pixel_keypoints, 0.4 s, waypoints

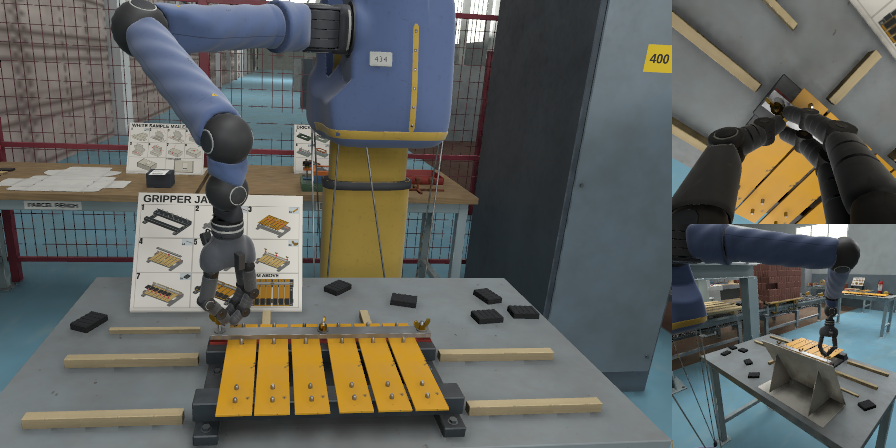R -216 181 1044, -7 92 38, 74 -21 64, 0, tips 0 -9 176, 15 7 177, -15 4 177. Base. Camera 607, 5 -95 -30

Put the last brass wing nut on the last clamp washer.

R392557502388638502397633502t500506497i500495498m500497499 B500500500
